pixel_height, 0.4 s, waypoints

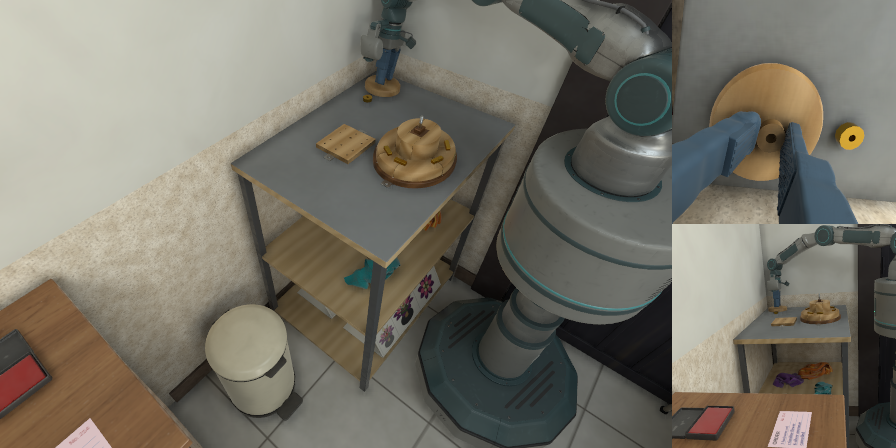R 146 667 1230, -12 98 -14, -63 -18 -76, 23. Base. Camera 705, 0 75 67, 100 0 0

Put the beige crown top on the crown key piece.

R387051149500480499490 B500500500
